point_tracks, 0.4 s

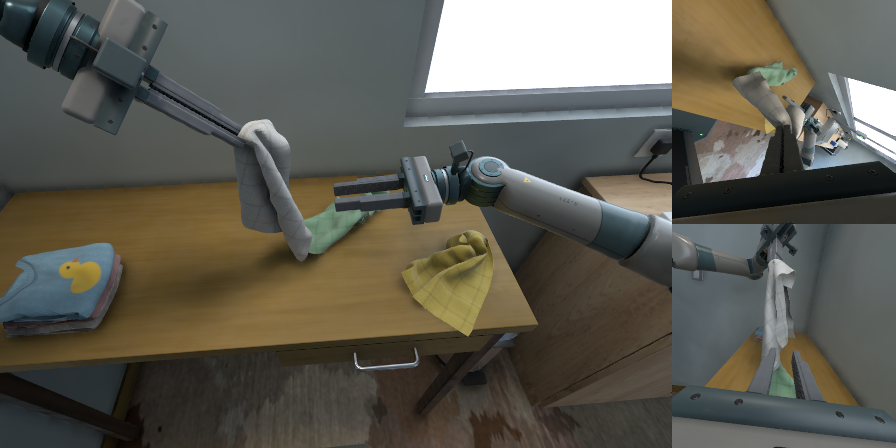R 9 -49 596, -99 10 4, -5 -75 66, 29. L -132 -117 434, 69 33 64, 41 -91 2, 2. Base. Head -5 49. Camera 1418, 0 -66 -75
0: (406.3, 189.0, 0.591)
1: (340.7, 205.5, 0.579)
2: (339.2, 186.7, 0.612)
10: (136.6, 79.4, 0.357)
11: (238.3, 127.0, 0.434)
12: (231.3, 142.3, 0.434)
base: (0.000, 0.000, 0.000)
head: (-0.081, 0.851)

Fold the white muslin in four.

0: (405.7, 199.5, 0.578)
1: (337.2, 211.8, 0.572)
2: (338.1, 192.3, 0.605)
10: (136.7, 79.2, 0.357)
11: (238.7, 126.2, 0.434)
12: (230.9, 143.0, 0.434)
head: (-0.082, 0.851)
